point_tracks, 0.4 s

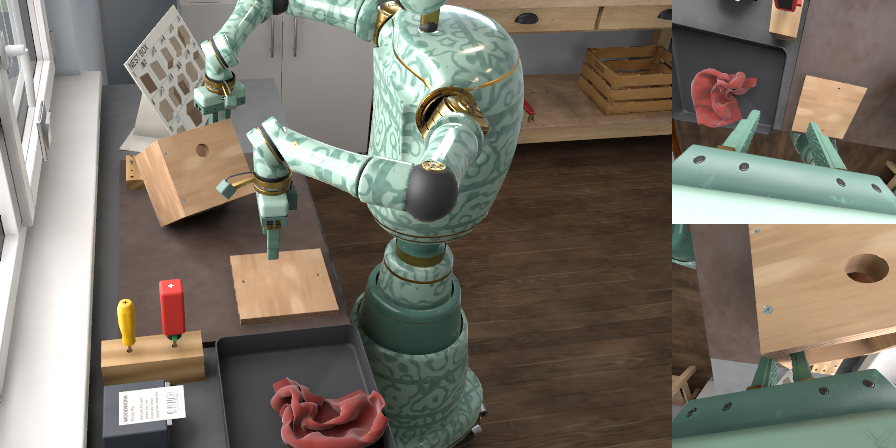R -277 -221 1933, -10 75 65, -81 32 -50, 18. L -121 30 1508, -6 80 60, -17 -60 78, 66. Base. Camera 1215, 6 -80 -59
0: (219.0, 86.5, 1.855)
1: (225.4, 127.9, 1.943)
2: (211.4, 132.1, 1.924)
10: (270.6, 185.7, 1.436)
11: (267.2, 225.5, 1.542)
12: (272.2, 253.8, 1.474)
base: (0.000, 0.000, 0.000)

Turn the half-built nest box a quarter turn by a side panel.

0: (224.4, 98.2, 1.821)
1: (227.9, 142.0, 1.901)
2: (219.5, 143.3, 1.893)
10: (270.9, 185.8, 1.436)
11: (267.4, 225.5, 1.541)
12: (272.4, 253.8, 1.474)
